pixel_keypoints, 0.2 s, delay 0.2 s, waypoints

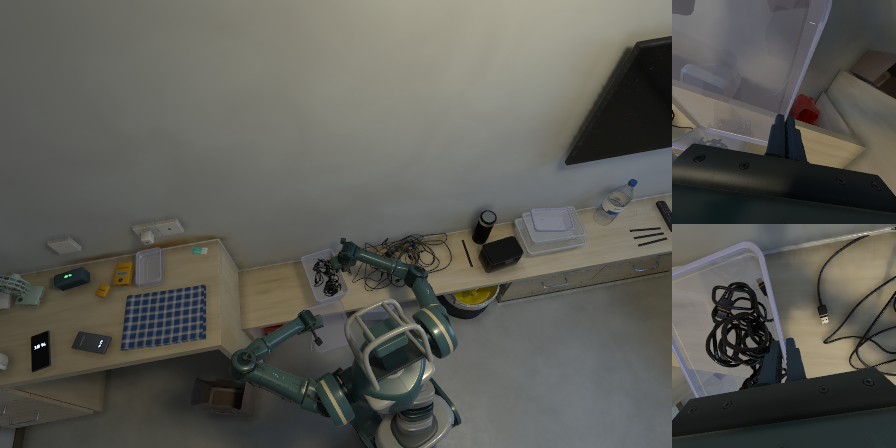R 14 213 2069, -20 48 85, 93 -18 32, 8. L -107 443 1893, 2 37 93, -95 29 -9, 2. Base. Camera 1998, -7 -50 -86

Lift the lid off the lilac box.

R506554506499570507502569505 L471646479473653481474652480 B499500500
